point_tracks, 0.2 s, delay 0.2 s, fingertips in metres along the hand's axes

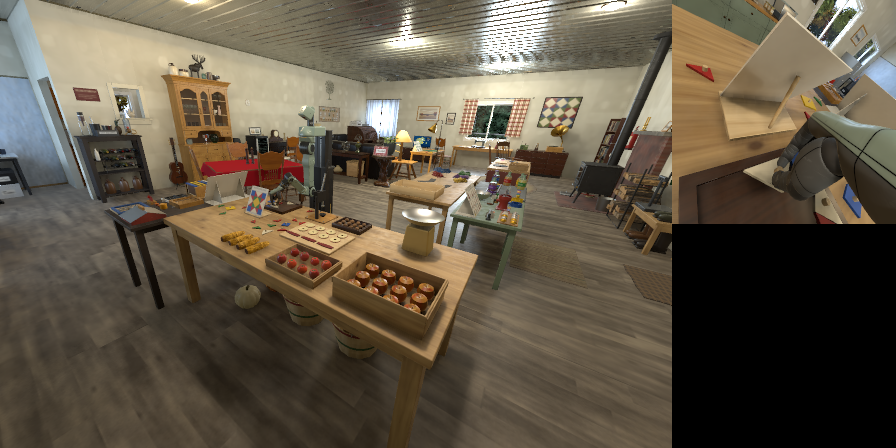R -527 -175 2212, -4 92 38, -100 -1 -9, 0, tips 20 42 148, 22 69 150, 8 53 80, -14 49 71. Base. Camera 756, 3 -92 -38
0: (273.9, 189.5, 2.167)
1: (275.8, 203.0, 2.213)
2: (273.5, 202.9, 2.211)
3 thumb: (0.020, 0.042, 0.148)
4 index: (0.022, 0.069, 0.150)
5 middle: (0.008, 0.053, 0.080)
6 ring: (-0.014, 0.049, 0.071)
base: (0.000, 0.000, 0.000)

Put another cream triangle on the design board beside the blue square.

0: (273.9, 190.8, 2.170)
1: (275.8, 204.2, 2.217)
2: (273.5, 204.2, 2.215)
3 thumb: (0.020, 0.048, 0.147)
4 index: (0.023, 0.064, 0.149)
5 middle: (0.008, 0.053, 0.081)
